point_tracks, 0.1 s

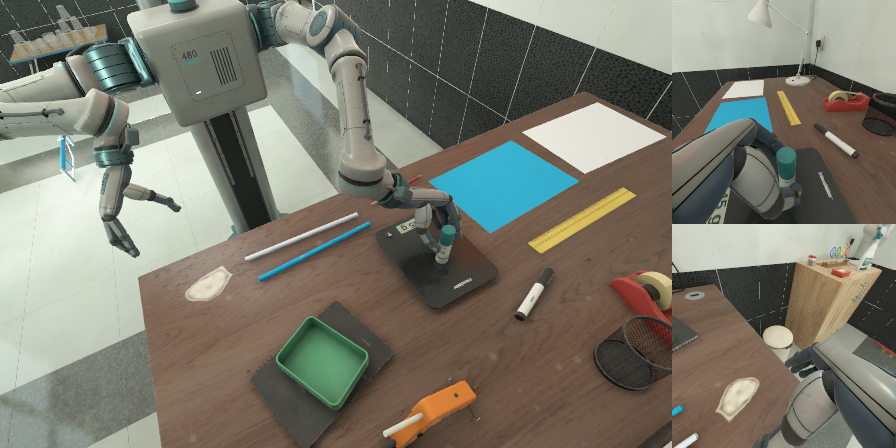R -358 10 685, 53 61 59, -52 78 -34, 93, tips 15 -10 122, 21 103 119, 4 105 123, -13 105 119, -28 102 98. L 212 30 671, 40 87 28, -82 48 -32, 36, tips 15 -22 122, 21 -73 123, 4 -73 123, -12 -72 120, -28 -74 108. Camera 624, -8 -65 -75
0: (96.3, 187.4, 0.614)
1: (172.7, 206.4, 0.704)
2: (132.5, 251.5, 0.665)
3: (0.015, -0.010, 0.122)
4: (0.021, 0.103, 0.119)
5: (0.004, 0.105, 0.123)
6: (-0.013, 0.105, 0.119)
7: (-0.028, 0.102, 0.098)
10: (424.3, 182.4, 0.637)
11: (434.2, 245.8, 0.662)
12: (454.9, 231.4, 0.680)
13: (0.015, -0.022, 0.122)
14: (0.021, -0.073, 0.123)
15: (0.004, -0.073, 0.123)
16: (-0.012, -0.072, 0.120)
17: (-0.028, -0.074, 0.108)

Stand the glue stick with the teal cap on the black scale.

0: (96.4, 187.3, 0.614)
1: (172.8, 206.3, 0.704)
2: (132.6, 251.4, 0.665)
10: (424.3, 182.4, 0.637)
11: (434.2, 245.9, 0.662)
12: (455.0, 231.4, 0.680)
13: (0.015, -0.021, 0.122)
15: (0.004, -0.074, 0.123)
16: (-0.012, -0.073, 0.120)
17: (-0.028, -0.075, 0.108)
